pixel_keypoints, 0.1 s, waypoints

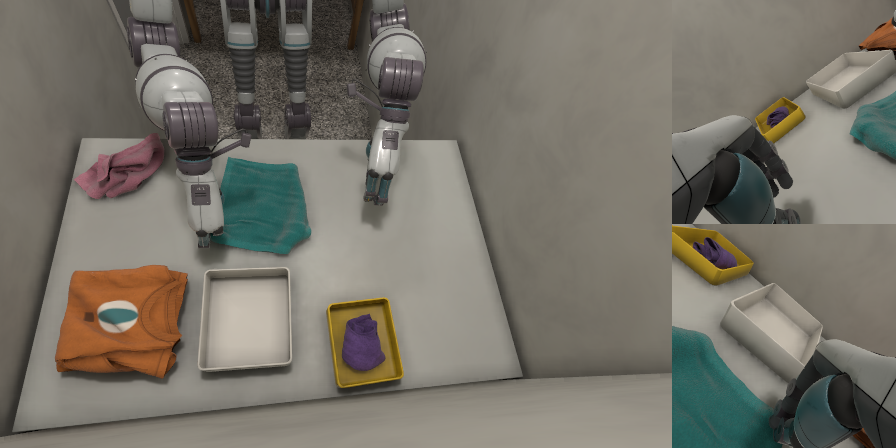R -278 16 810, -23 41 88, 14 91 -39, 0, tips 19 49 153, 31 57 153, 6 63 155. L 84 -85 866, -13 57 81, 0 -82 57, 25, tips 21 -35 153, 30 -81 154, 6 -81 155. Base. Camera 822, 13 -41 -90

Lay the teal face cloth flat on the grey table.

R371471501377503500377515499t505529488i497485493m501491495 L539396494527438496528463491t500502500i500497500m500497499 B500500500
